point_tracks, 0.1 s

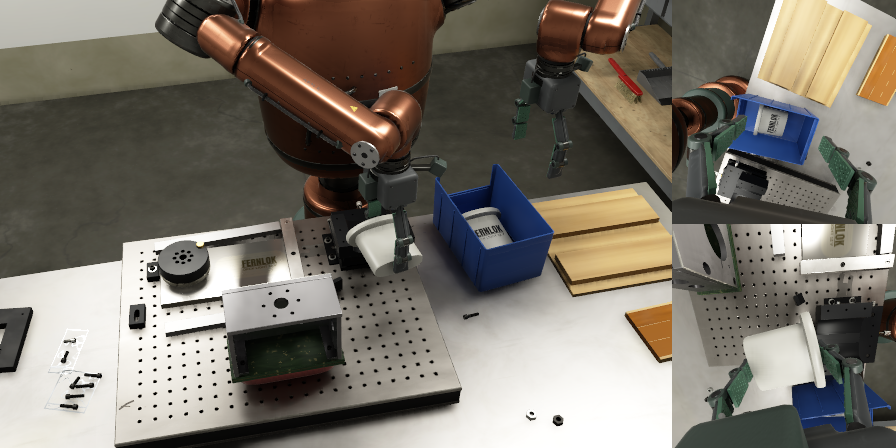R 92 37 1332, 1 75 66, -38 -61 70, 101. L 383 -136 1416, 1 74 68, 32 64 -70, 119. Camera 1061, -1 -74 -67
0: (388.3, 191.5, 1.253)
1: (400.6, 265.2, 1.290)
2: (372.1, 223.1, 1.374)
10: (546.4, 98.5, 1.335)
11: (554.5, 173.2, 1.367)
12: (517.2, 131.9, 1.465)

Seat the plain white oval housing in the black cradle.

0: (377.3, 162.7, 1.309)
1: (385.4, 232.6, 1.347)
2: (367.9, 198.2, 1.425)
10: (546.3, 98.3, 1.335)
11: (554.5, 173.0, 1.367)
12: (517.2, 131.8, 1.465)
